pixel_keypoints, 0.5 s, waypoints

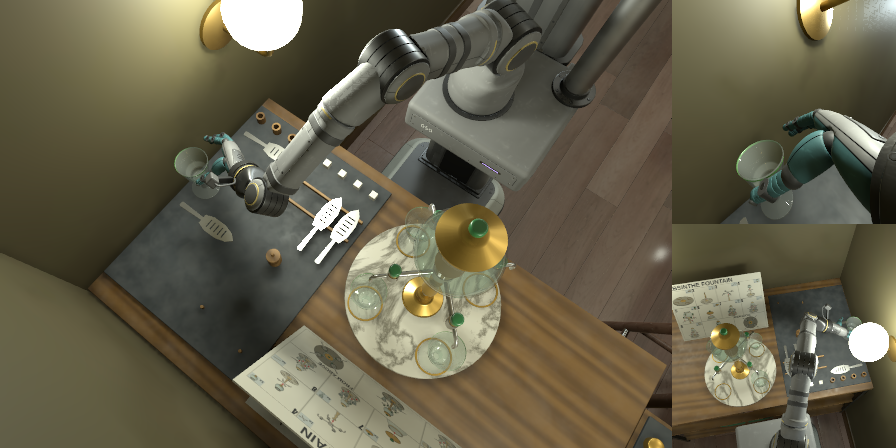R -270 -132 999, -81 10 58, 13 -93 34, 81, tips 13 -11 103, 20 88 105, 5 89 105. Base. Camera 1044, 0 -34 -94

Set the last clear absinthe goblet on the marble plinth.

R398396538354441537365383534t500500500i500501499m500501499 B500499500
